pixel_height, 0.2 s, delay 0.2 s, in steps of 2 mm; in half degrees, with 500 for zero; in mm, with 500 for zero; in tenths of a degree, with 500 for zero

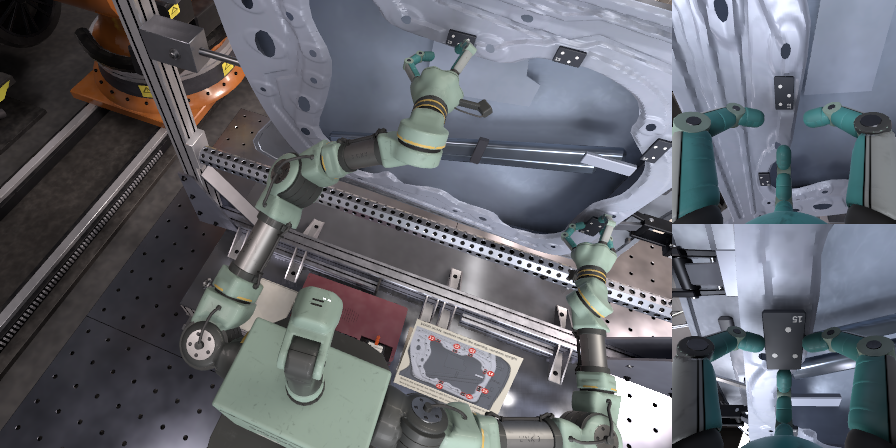R 701 884 572, 38 0 93, -80 -50 33, 44, tips 0 -31 132, 27 15 132, -25 15 132. L 235 507 699, 33 0 94, 47 86 -17, 47, tips 0 32 133, 28 -16 133, -27 -16 132. Base. Camera 2155, 3 85 53, 100 -4 0

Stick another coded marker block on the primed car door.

R595220636498499501485t500504498i497496499m501499499 L446057824t500501500i500500500m500501500 B500500500
